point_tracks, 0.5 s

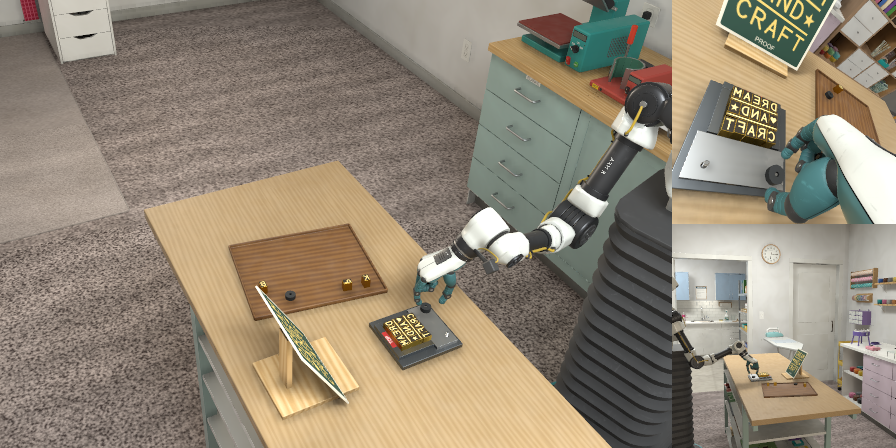R 223 176 1650, -4 79 61, -99 5 -13, 23, tips 15 22 124, 14 76 125, 6 44 74, -10 40 66, -22 40 59. Base. Camera 1204, 4 -79 -61
0: (437.4, 259.5, 1.577)
1: (439.7, 298.1, 1.652)
2: (421.7, 299.3, 1.647)
3: (0.015, 0.022, 0.124)
4: (0.014, 0.076, 0.125)
5: (0.006, 0.044, 0.074)
6: (-0.010, 0.040, 0.066)
7: (-0.022, 0.040, 0.059)
base: (0.000, 0.000, 0.000)

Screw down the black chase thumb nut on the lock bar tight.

0: (434.1, 256.7, 1.580)
1: (436.0, 295.4, 1.656)
2: (419.1, 296.5, 1.651)
3: (0.016, 0.022, 0.124)
4: (0.015, 0.072, 0.125)
7: (-0.021, 0.040, 0.058)
